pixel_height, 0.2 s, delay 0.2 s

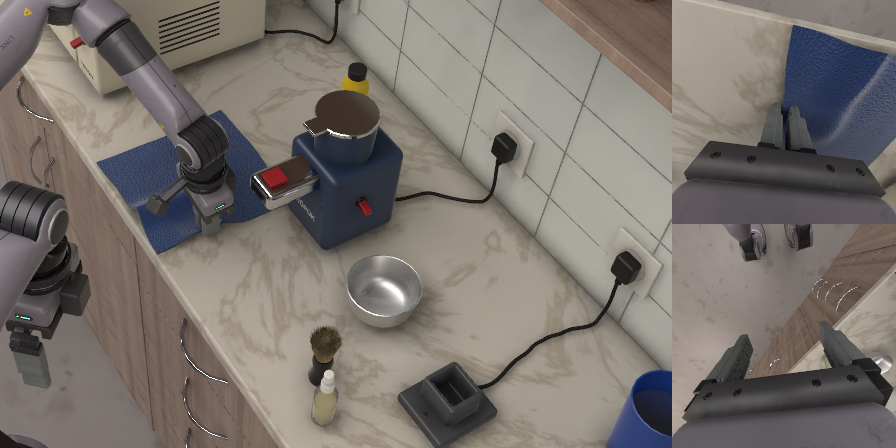R -232 986 650, 0 100 0, 19 0 98, 94. L -96 1261 1063, 3 99 12, -54 -9 83, 11. Camera 1277, 7 76 65, 100 -9 0

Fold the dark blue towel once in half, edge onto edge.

R054337291 L204220013501500501494
